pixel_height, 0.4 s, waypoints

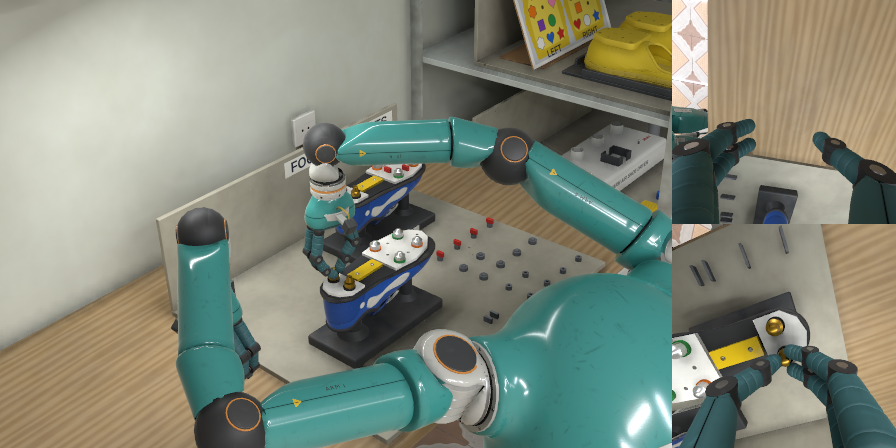R -50 896 1395, 1 100 0, -86 1 -51, 3, tips 0 -11 146, 12 8 147, -12 10 147. L -219 899 1138, 1 100 1, -82 0 58, 62, tips 0 40 145, 12 -39 146, -12 -39 147. Base. Camera 1076, -3 50 86, 100 5 0

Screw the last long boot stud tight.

R333265181500467500502t500498500i500502500m500502500 L222364177500500500501t500500500i500500500m500500500 B500500500
